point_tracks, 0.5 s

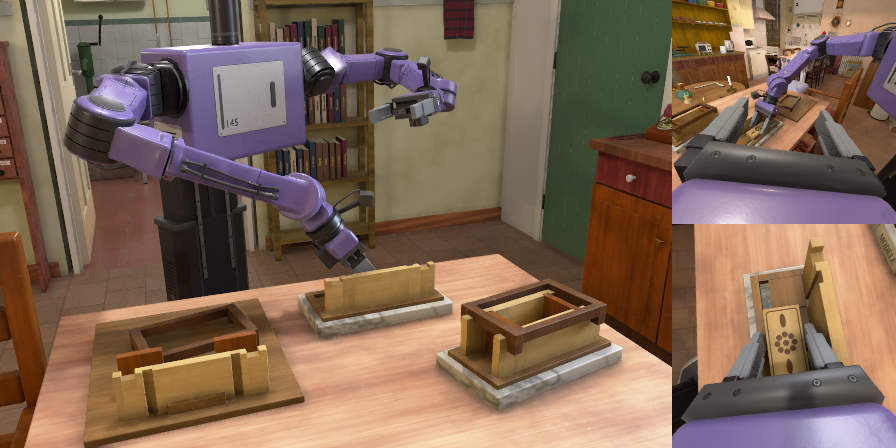R 65 102 1121, 61 71 37, 32 21 -93, 56. L 124 -233 1303, -58 34 -74, -79 -1 62, 94. Base. Camera 1311, -3 -95 -32
0: (330.6, 233.0, 1.078)
1: (363.2, 273.2, 1.157)
2: (378.5, 285.4, 1.086)
10: (420.6, 101.9, 1.392)
11: (371.2, 115.6, 1.339)
12: (416.6, 110.2, 1.268)
base: (0.000, 0.000, 0.000)

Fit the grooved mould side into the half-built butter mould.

0: (324.9, 219.2, 1.101)
1: (357.2, 259.5, 1.180)
2: (371.8, 270.6, 1.110)
10: (420.5, 101.8, 1.392)
11: (371.1, 115.5, 1.339)
12: (416.5, 110.1, 1.268)
base: (0.000, 0.000, -0.001)
